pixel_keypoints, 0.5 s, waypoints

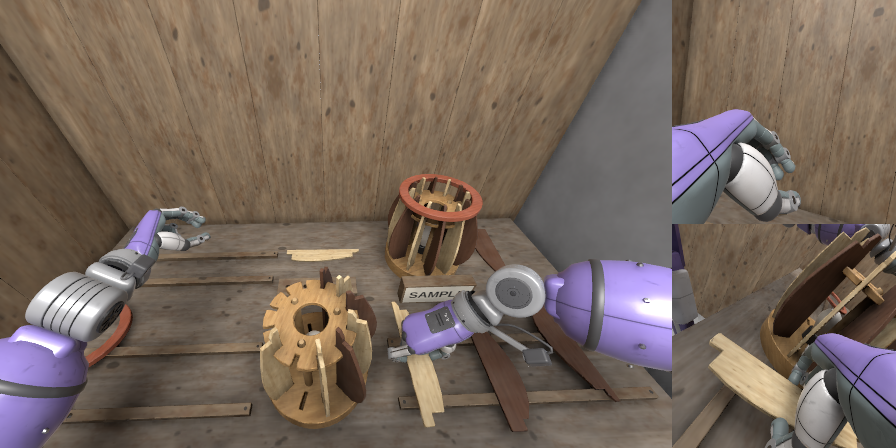R 150 253 477, -4 75 66, -100 3 -9, 25, tips 17 20 106, 16 74 107, 6 45 63, -10 42 56. L -276 10 516, 46 0 89, 53 80 -27, 20, tips 15 -29 124, 23 -64 125, 6 -65 125, -10 -40 66. Base. Camera 559, 0 -77 -64

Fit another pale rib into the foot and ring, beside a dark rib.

R627583461586621494575630469t501506499i501494498m500500500r500500500 L333465451402518399406492410t500499501i500500500m500500500r500500501 B500500500
